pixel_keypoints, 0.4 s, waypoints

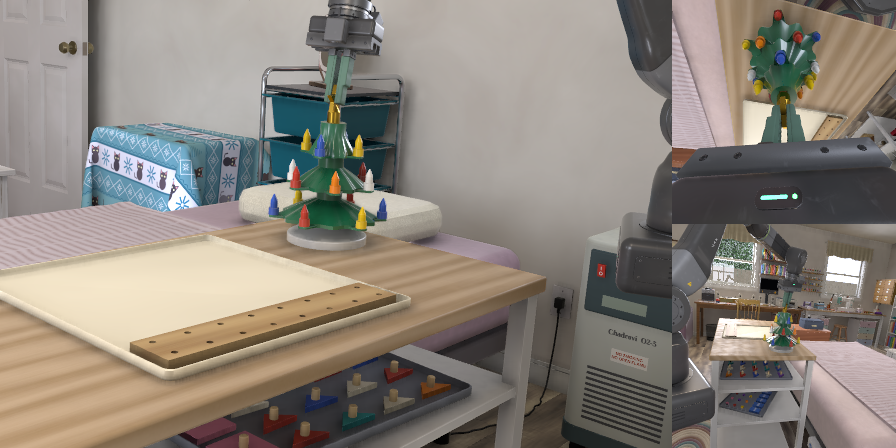R -1 -200 1438, -16 99 -1, 91 15 -39, 7. Base. Camera 1158, 6 -97 -22

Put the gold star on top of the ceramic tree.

R511197500481306505516312495
